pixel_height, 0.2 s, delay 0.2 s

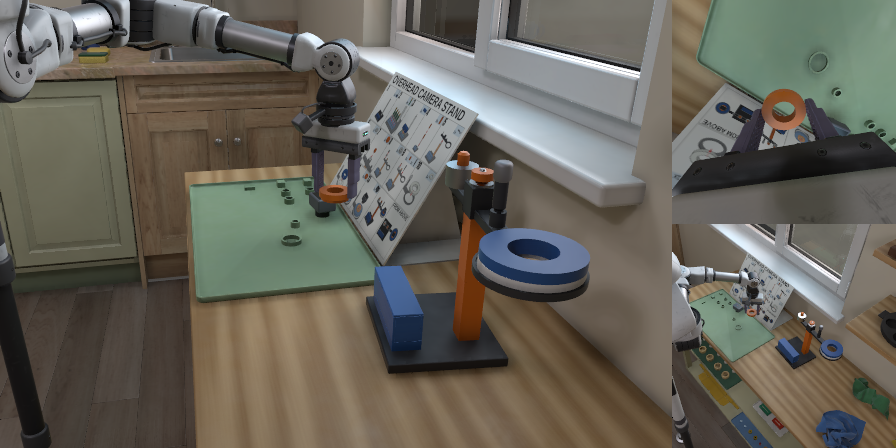R 3 377 1061, 0 100 0, -88 0 48, 57. Base. Camera 492, 0 39 92, 100 -1 0

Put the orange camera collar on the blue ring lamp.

R339170173497490500490 B500500500
